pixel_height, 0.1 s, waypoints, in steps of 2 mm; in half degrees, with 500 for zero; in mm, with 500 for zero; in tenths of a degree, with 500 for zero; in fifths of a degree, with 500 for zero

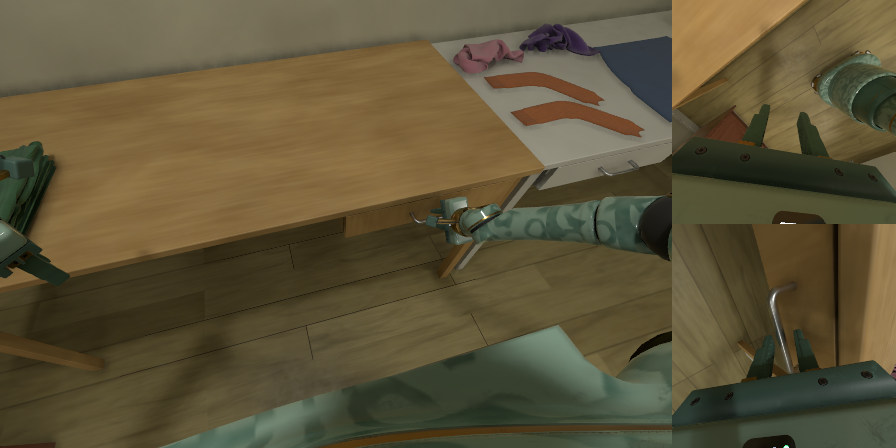R 282 670 472, -16 76 62, -20 -64 74, 28. L -433 402 189, -1 100 0, 86 0 -50, 39. Base. Head -15 56. Camera 1394, 0 83 56, 100 0 0

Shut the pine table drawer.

R437217363499500500500 L045268496500500500500 B499500500
